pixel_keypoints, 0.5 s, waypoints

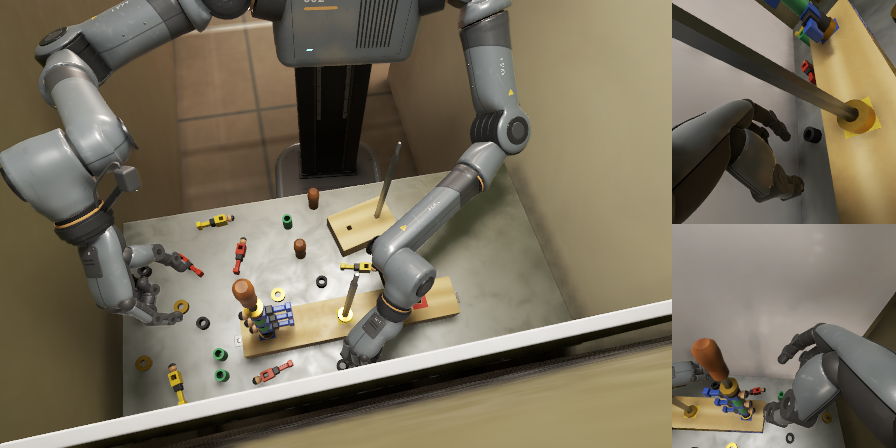R -234 96 588, 46 31 83, -8 95 -30, 36, tips 16 11 123, 27 82 125, 6 44 75, -13 41 66. L 64 266 841, 12 68 72, 79 -50 34, 32, tips 17 -13 124, 27 -79 125, 6 -44 75, -13 -40 67. Camera 949, 4 -41 -91

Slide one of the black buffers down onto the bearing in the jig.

R294655804348624761354662772t500500500i500500500m500500500r500500500 L509643548519702512493710517t500499500i500501500m500500500r500500500
